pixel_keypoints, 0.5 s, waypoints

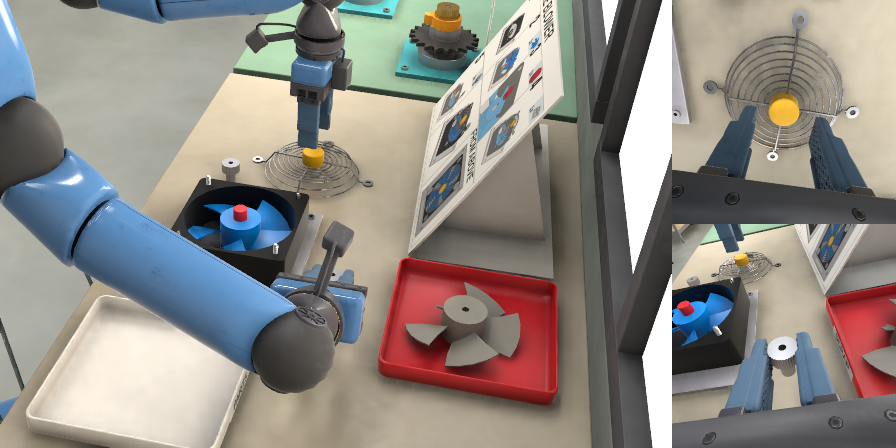R -5 65 1049, 15 -22 96, 98 16 -11, 24. L -31 -137 1346, -6 81 58, 28 -54 79, 50. Base. Camera 746, 6 -81 -58

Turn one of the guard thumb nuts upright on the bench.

R474665519478610516508618517 L482245500 B500500500
